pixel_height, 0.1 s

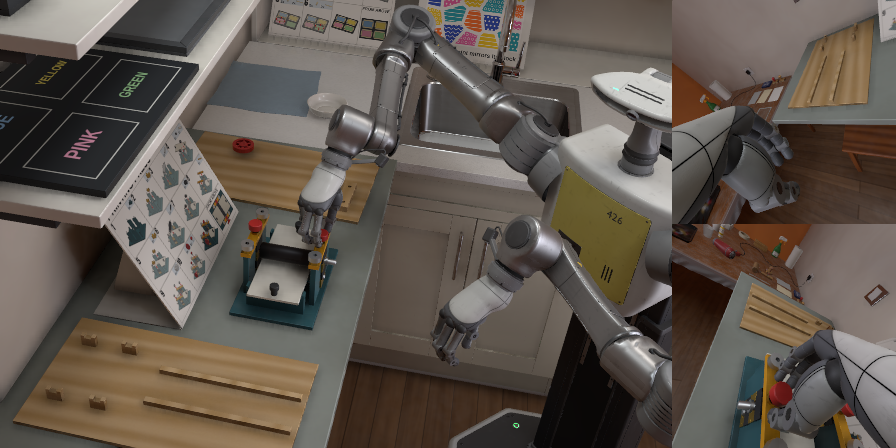R 32 1082 1405, 0 100 1, -56 1 -83, 34, tips 14 25 134, 26 75 135, 6 74 134, -11 45 62. L 273 1052 1062, 0 100 1, 84 0 54, 30, tips 15 -28 134, 25 -74 135, 7 -73 135, -11 -74 131. Base. Camera 1235, 4 60 80, 100 -6 0

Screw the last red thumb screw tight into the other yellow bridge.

R320233153499460499501t500499500i500501500m501501501r500498507 L455345183500500500499t500500500i499499500m500501500r500500500 B500500500
